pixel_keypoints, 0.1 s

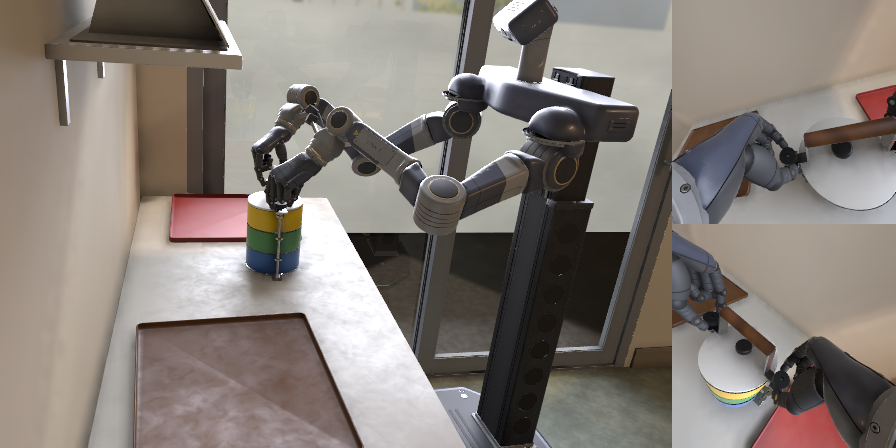R -166 -112 1601, 5 98 17, -87 13 -48, 16, tips 14 26 124, 15 69 125, 7 43 68, -10 40 60, -22 40 54. L -127 -48 1449, -21 80 57, 86 -12 49, 15, tips 17 -25 124, 15 -68 125, 7 -44 67, -10 -40 59, -22 -40 54. Base. Camera 706, 9 -92 -37

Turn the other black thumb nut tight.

R428363496438432500430435498t502505500i500495500m499500507r500500507l501499506 L457401506449466502441470500t499497500i500505500m500500507r500500507l500501506 B500500500
